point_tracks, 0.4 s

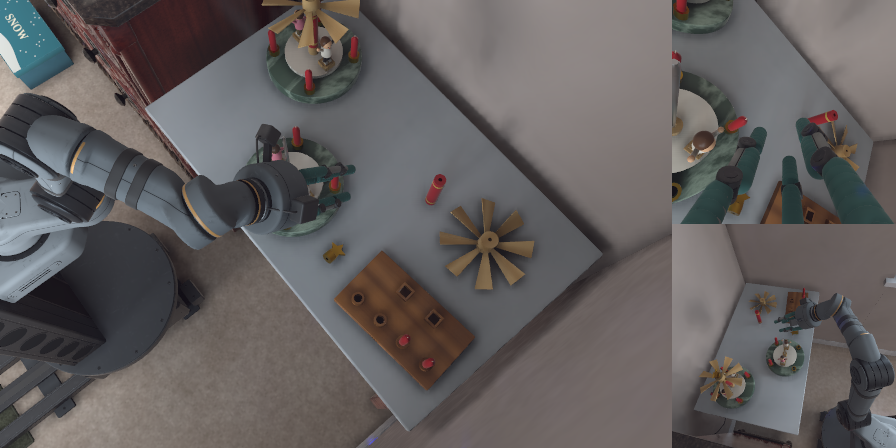R 4 -71 948, 59 -19 79, 54 -63 -56, 39. Camera 1051, 0 -31 -95
0: (290.5, 191.0, 0.854)
1: (328.2, 192.2, 0.964)
2: (347.2, 168.3, 0.931)

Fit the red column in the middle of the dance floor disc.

0: (325.7, 193.6, 0.873)
1: (358.0, 187.7, 0.983)
2: (385.2, 180.1, 0.944)
